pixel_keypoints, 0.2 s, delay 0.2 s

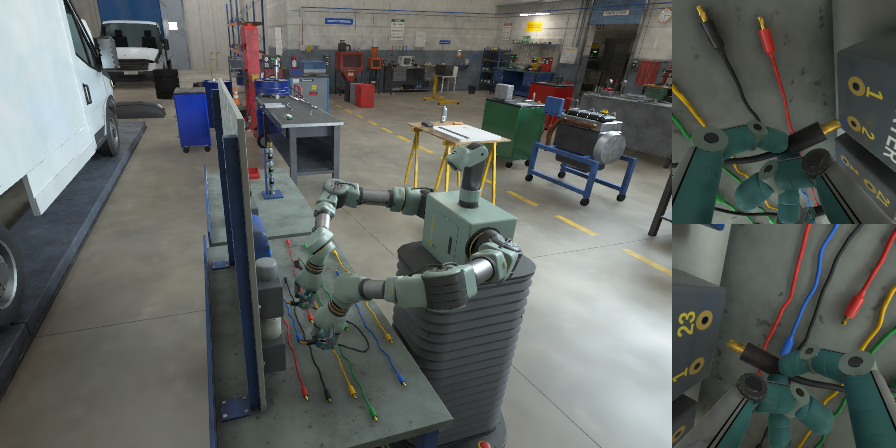R -122 283 1422, -31 87 37, 94 24 23, 15, tips 0 28 103, 9 -1 133, -9 -1 133. L -61 356 1229, -42 77 49, -80 -6 -59, 15, tips 0 -28 102, 9 0 133, -9 1 133. Base. Camera 973, 1 -91 -42

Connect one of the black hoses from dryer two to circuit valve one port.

R472595474455639466468641473i482498487m519498487 L485639524466673534474672527t500500500i483502488m517503488 B500500500
